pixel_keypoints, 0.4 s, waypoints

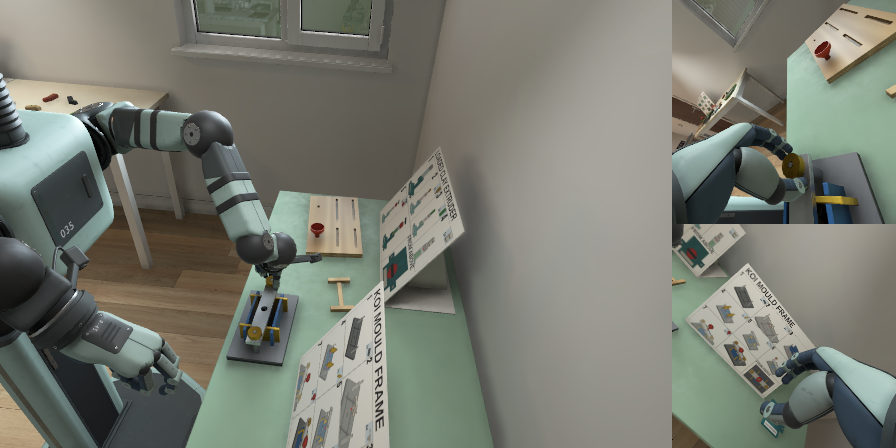R -231 190 497, -5 80 60, 99 10 -6, 34, tips 12 16 104, 20 63 105, 5 63 105, -8 34 55. L -156 135 985, -5 80 60, 46 56 -69, 34, tips 13 -16 104, 20 -62 105, 5 -63 106, -9 -33 55. Base. Camera 792, 6 -80 -60

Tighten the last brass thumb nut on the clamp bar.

R286633501290726501335734500t499500500i500500500m500500500r500500500 L433525501438591504432573497t500495500i500504500m500506499r500500500 B500500500
